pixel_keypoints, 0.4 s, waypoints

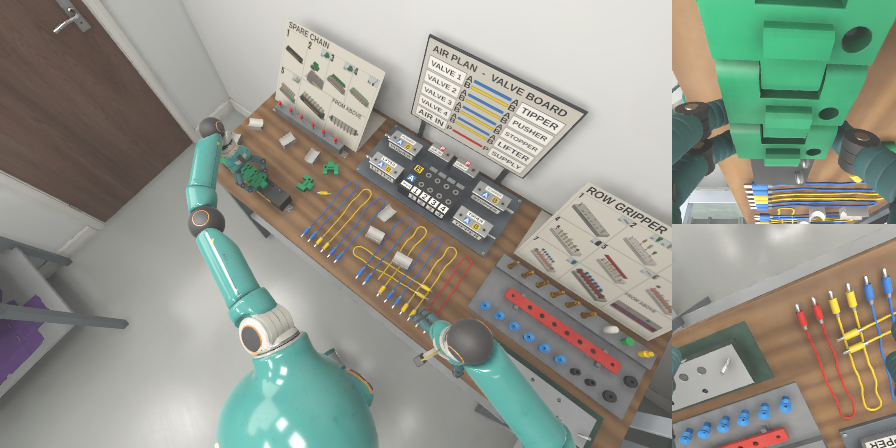R 235 278 756, 6 36 93, -51 -79 34, 126, tips 0 -75 146, 12 74 147, -12 74 147. L -271 -151 1136, 42 56 72, 63 -75 21, 49, tips 0 33 145, 12 -34 146, -12 -34 146. Base. Camera 1905, -6 -36 -93

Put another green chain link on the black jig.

R613674500 L400397498430422499415446497t500506500i500494500m500494500 B500500500
